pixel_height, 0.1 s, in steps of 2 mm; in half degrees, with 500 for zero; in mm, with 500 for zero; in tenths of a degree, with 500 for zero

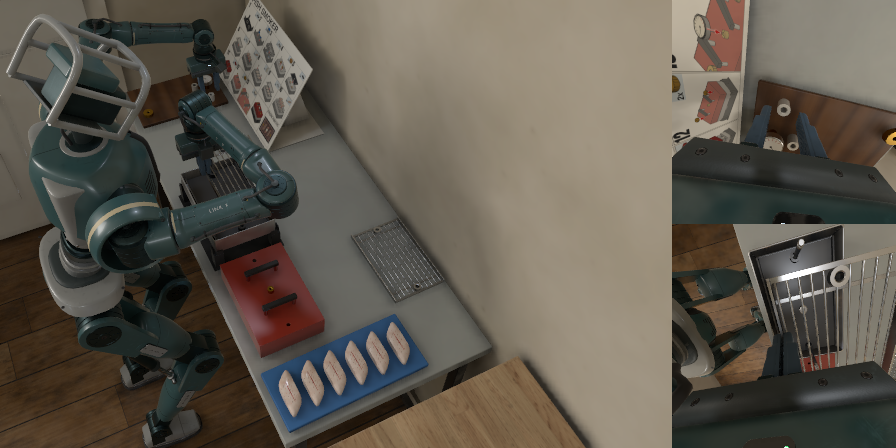R -288 1288 1213, -1 100 1, 89 1 46, 2. L -352 1460 1726, 0 100 0, -89 0 -46, 36. Base. Camera 2319, 2 78 63, 100 -3 0

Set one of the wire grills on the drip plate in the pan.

R197166514500500500498 L209087429 B500500500
